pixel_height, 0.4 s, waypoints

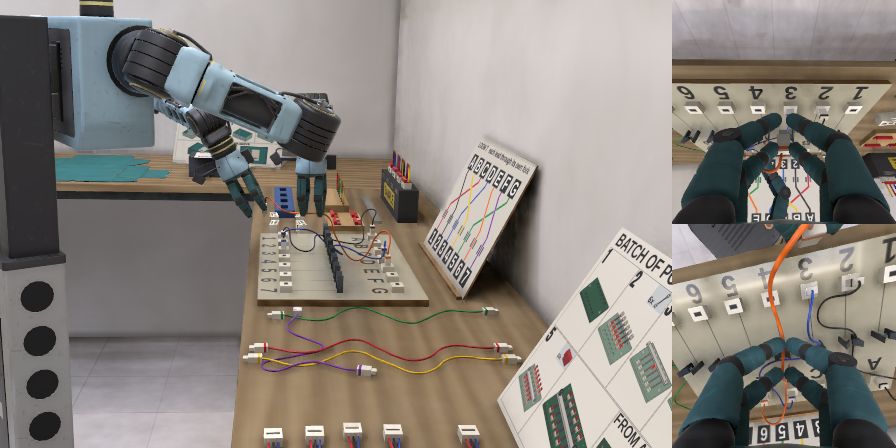R -41 379 1679, 3 100 0, 10 -1 99, 0, tips 19 -6 130, 19 10 130, -19 8 130, -19 -8 130. L -169 382 1708, 47 88 6, -9 -2 100, 3, tips 18 10 132, 19 -10 131, -19 -13 132, -19 13 132. Base. Camera 509, 1 24 97, 100 -3 0

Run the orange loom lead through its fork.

R334236103499481502500t500503499i500492497m500493497r500507497 L271231113502501500499t500500500i500500500m500538475r500463475 B500500500
